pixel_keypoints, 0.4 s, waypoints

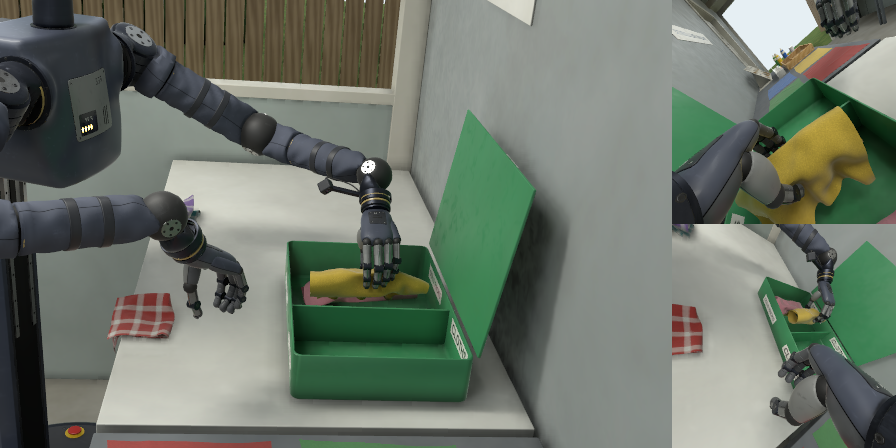R -211 136 1370, -8 92 39, 67 -25 71, 31, tips 15 24 124, 21 70 125, 4 69 125, -13 71 122, -27 72 109. L 63 107 1608, -6 99 14, -9 -15 98, 48, tips 18 -8 124, 21 -72 125, 3 -71 125, -13 -70 122, -28 -68 109. Base. Camera 832, 8 -92 -39

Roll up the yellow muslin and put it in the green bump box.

R374523500362627501384614499t500501500i500499500m500500500r500500500l500500500 L535492500530578496533586505t499475497i499513497m501508498r501504499l500501500 B500500500
